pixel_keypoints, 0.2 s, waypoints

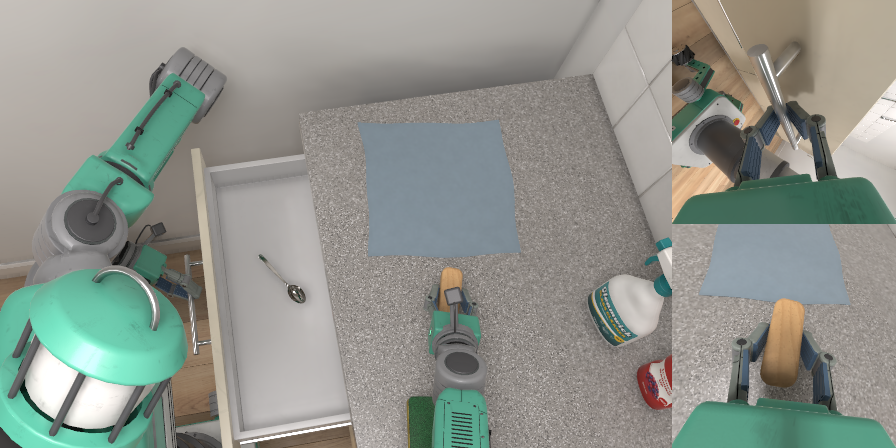R 194 121 1122, 9 -48 87, 99 14 -2, 36. L -280 136 1289, 76 49 42, 62 -39 -68, 9. Camera 1289, 3 -37 -93

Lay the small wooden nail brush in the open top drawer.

R566678484554610485567611487 L303559500360600502355604497
